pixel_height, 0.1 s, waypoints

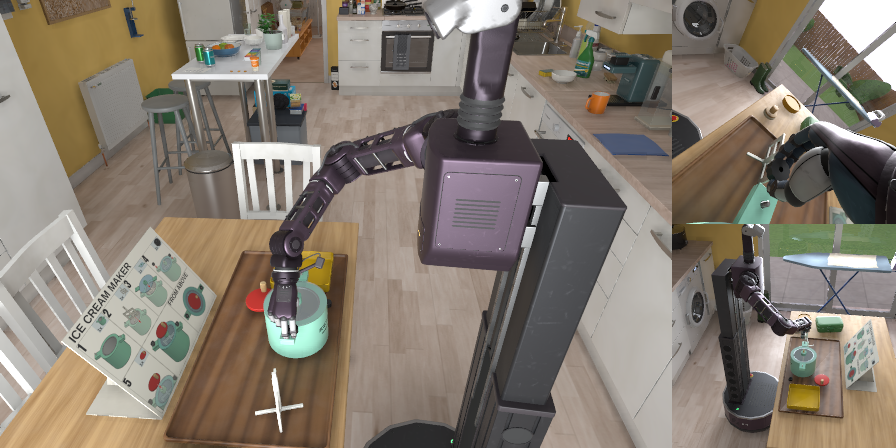R -120 775 710, 0 100 1, -6 1 -100, 20, tips 12 22 104, 20 55 106, 5 54 105, -8 36 47, -18 36 43. Base. Camera 956, -1 56 83, 100 2 0

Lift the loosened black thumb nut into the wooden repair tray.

R295338167499560501486t501512497i499492498m500496499r500500500l500500500 B500501500
